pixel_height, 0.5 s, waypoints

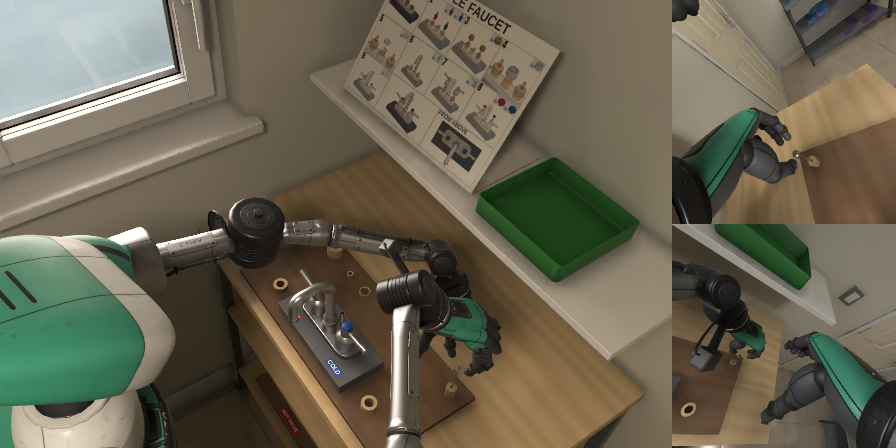R 200 909 597, 0 100 0, 95 0 31, 96, tips 15 -12 123, 21 106 124, 4 106 125, -13 107 122, -28 104 102. L 257 1091 680, -1 100 0, -68 -1 73, 30, tips 15 -24 125, 24 -70 125, 6 -69 125, -10 -40 66, -21 -39 60. Base. Camera 1237, 1 73 69, 100 -2 0

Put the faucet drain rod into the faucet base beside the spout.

R450342327 L458367114500500499501t500500500i500500500m500499500r500500499l500501501 B500500500
